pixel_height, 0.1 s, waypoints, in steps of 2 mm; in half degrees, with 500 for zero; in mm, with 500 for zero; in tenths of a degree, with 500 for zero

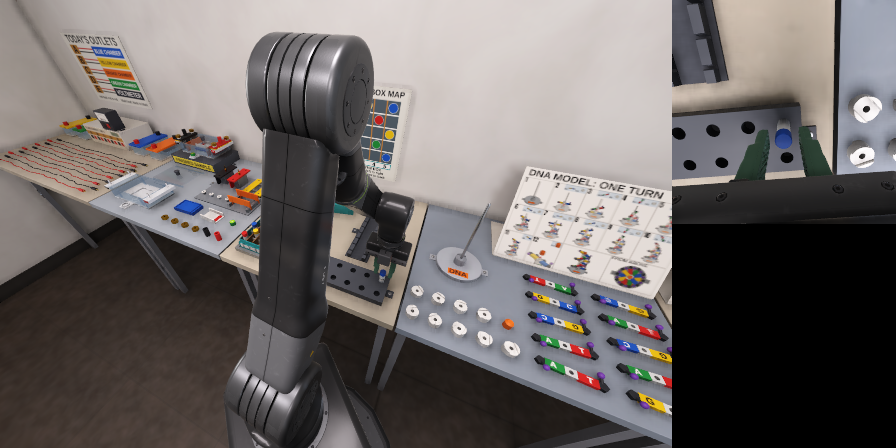R 138 579 441, 0 100 0, 91 0 -41, 31. Base. Camera 1443, 0 67 74, 100 0 0

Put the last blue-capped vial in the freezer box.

R382271430501501500500 B500500500
